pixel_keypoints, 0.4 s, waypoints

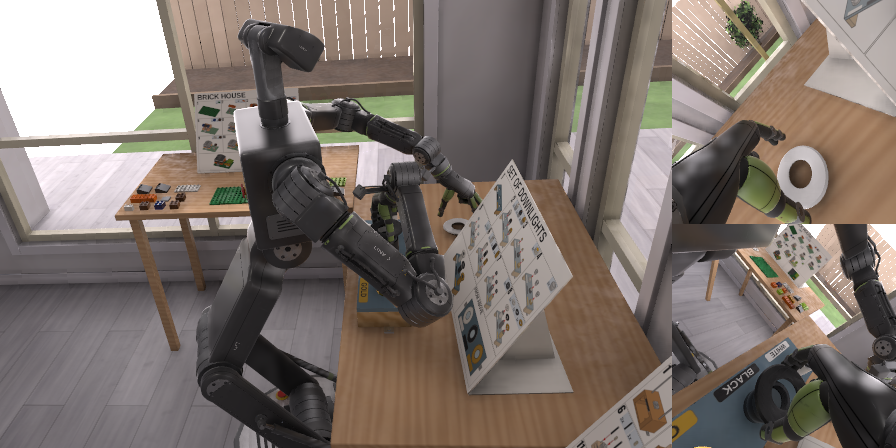R 124 13 1448, 8 85 52, -28 -48 83, 80, tips 16 1 125, 24 95 126, 6 95 125, -10 42 56, -22 42 51. L 367 -25 1675, 8 84 53, -93 -13 35, 96, tips 15 10 124, 24 -103 125, 7 -105 125, -10 -40 66, -21 -39 59. Base. Camera 1752, -8 -85 -52

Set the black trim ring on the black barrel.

R547446501554521504542497496t500512500i500494501m500494500r500499500l500500500 L623433500t500500500i500500501m500500500r500500500l501501500 B500500500
